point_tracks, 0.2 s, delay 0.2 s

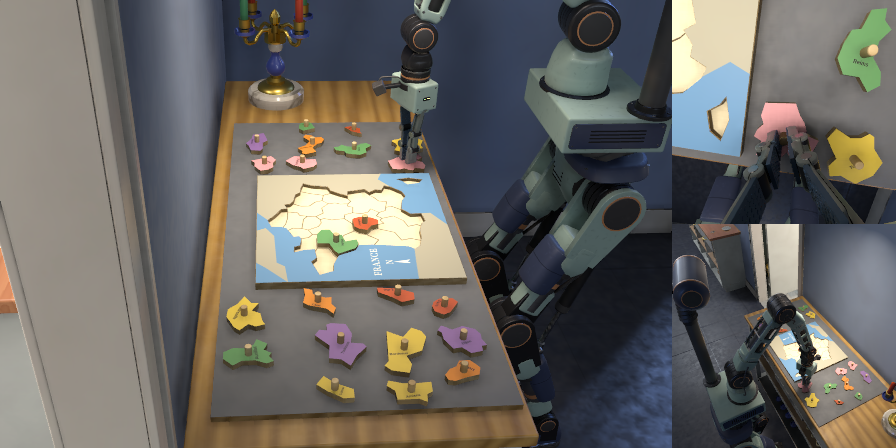R 165 -162 1699, -3 83 55, -50 -49 72, 10. Base. Camera 1650, 3 -83 -55
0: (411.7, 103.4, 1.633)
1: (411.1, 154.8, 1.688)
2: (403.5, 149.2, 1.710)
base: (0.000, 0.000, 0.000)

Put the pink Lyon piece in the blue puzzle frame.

0: (410.5, 87.5, 1.598)
1: (407.9, 139.6, 1.657)
2: (403.7, 135.8, 1.672)
